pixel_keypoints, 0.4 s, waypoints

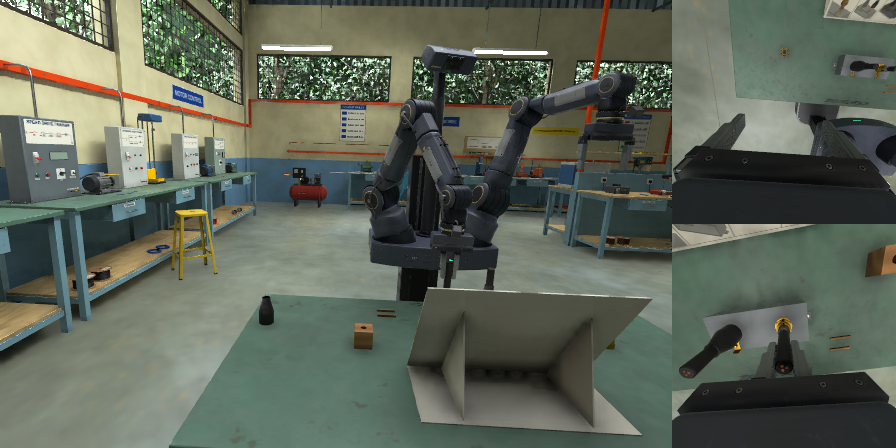R 324 145 1042, -3 98 20, -99 -5 10, 19. L 780 -170 1058, -3 98 20, -100 -4 5, 110. Base. Camera 515, 3 -98 -19

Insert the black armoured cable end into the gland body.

R613520502613581503606579501 L770349500740411500786413500 B500500499
